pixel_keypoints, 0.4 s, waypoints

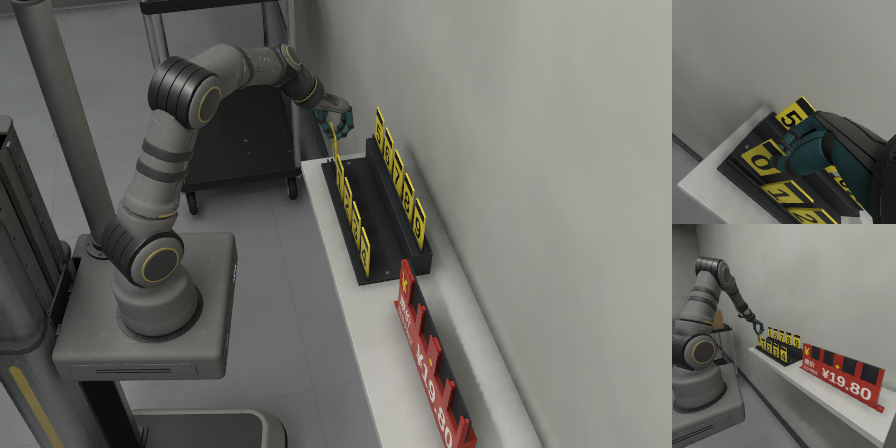R -3 -186 1497, 0 70 72, 98 -15 15, 0, tips 13 31 104, 17 44 103, 4 44 103. Base. Camera 1057, 0 -70 -72

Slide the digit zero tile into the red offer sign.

R500237443497318446503317446t499506498i500497498m500497498 B500500500
